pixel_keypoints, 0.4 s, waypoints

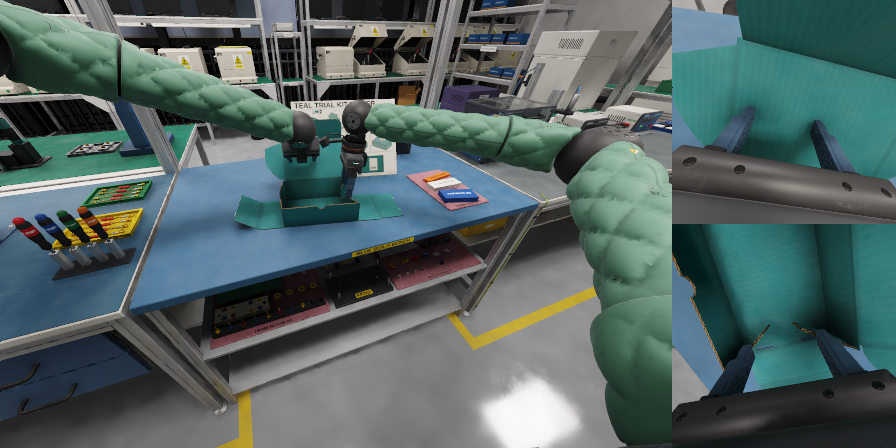R 33 -121 751, -13 77 62, -13 -63 76, 77. L -117 -229 808, -11 7 99, 99 -9 11, 70. Base. Head -8 38. Camera 457, 0 -78 -62

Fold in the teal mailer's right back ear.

R516394510512460501507436512 L464381455480396463450398461 B500500500
